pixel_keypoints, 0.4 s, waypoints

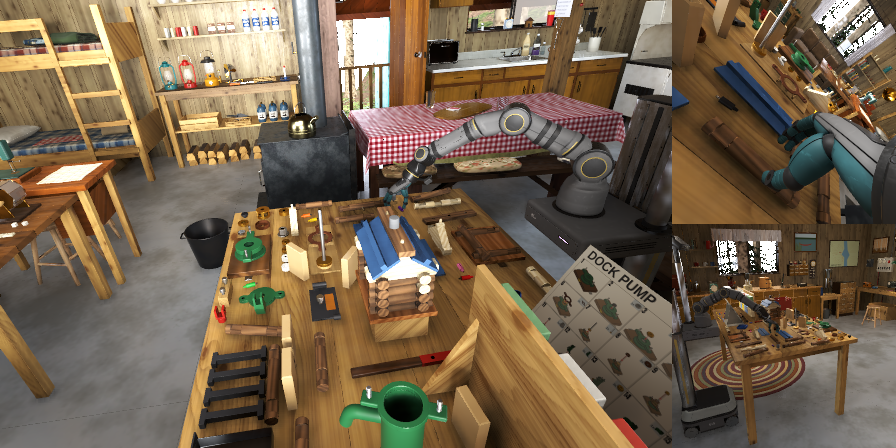R 234 -65 1428, 7 87 49, -99 12 -6, 41, tips 12 12 104, 18 66 106, 3 66 105. Base. Camera 1545, -6 -87 -49

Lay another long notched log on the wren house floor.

R559431502568473502550476502t500500500m500500500 B500499500
